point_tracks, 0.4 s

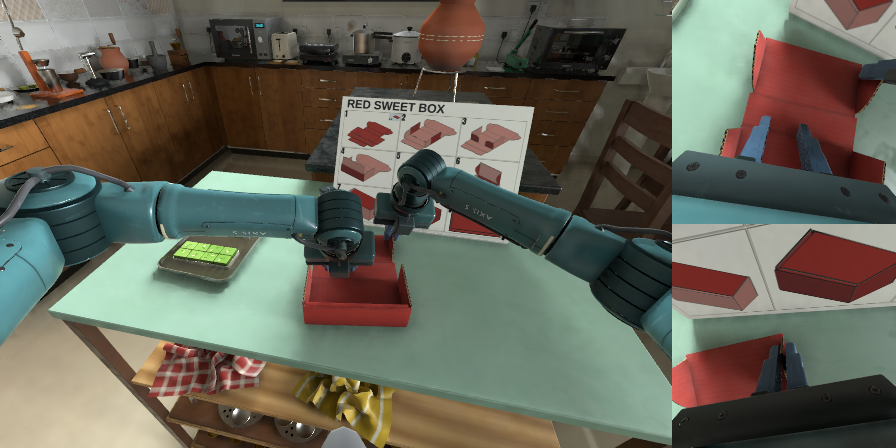R 125 23 656, -7 51 86, 100 10 3, 8. L 8 79 567, 2 41 91, 100 1 -2, 36. Base. Camera 444, 0 -80 -61
0: (405.4, 202.8, 0.553)
1: (384.4, 232.7, 0.655)
2: (396.6, 233.9, 0.656)
10: (338.4, 242.1, 0.457)
11: (353.3, 263.9, 0.566)
12: (324.6, 263.6, 0.567)
base: (0.000, 0.000, 0.000)

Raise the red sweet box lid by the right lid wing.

0: (405.6, 202.5, 0.552)
1: (386.2, 232.6, 0.655)
2: (395.0, 233.4, 0.655)
10: (338.6, 276.9, 0.427)
11: (354.1, 293.2, 0.535)
12: (323.7, 292.8, 0.537)
